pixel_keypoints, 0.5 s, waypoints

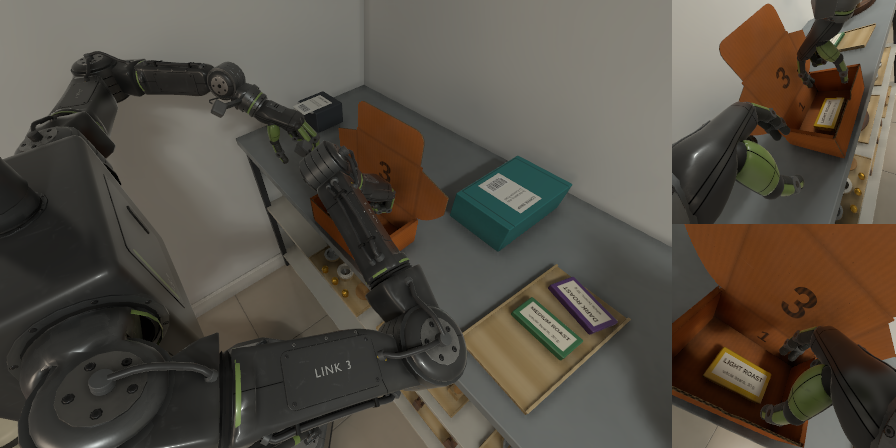R 69 -23 686, 6 65 76, 80 -49 35, 71, tips 15 4 125, 24 90 126, 6 90 126, -10 40 66, -22 39 59. L -92 -165 752, 26 75 61, -95 8 31, 57, tips 15 -11 125, 24 -83 126, 6 -83 125, -10 -40 66, -22 -40 59. Base. Camera 1428, -7 -65 -75

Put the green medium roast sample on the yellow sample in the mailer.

R622491263586577293624537303t500500500i500500500m500501500l501500500 L443326498446402500478394497t500500500i500499500m500500500r499500500l501500500 B500500500
